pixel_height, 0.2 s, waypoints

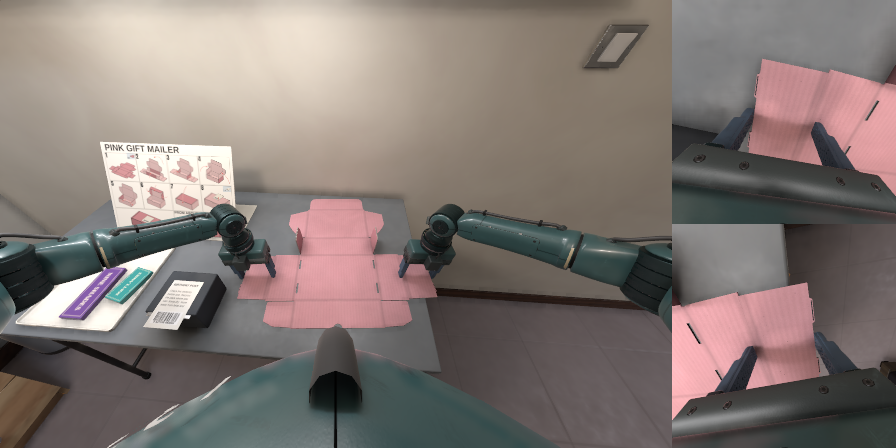R 233 551 366, -8 100 0, 100 8 2, 80. L -226 549 363, 7 100 0, 100 -7 1, 81. Base. Head 0 44. Camera 565, 0 69 72, 100 0 0

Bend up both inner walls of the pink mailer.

R416270024500500500495 L256271026500501498494 B500500500
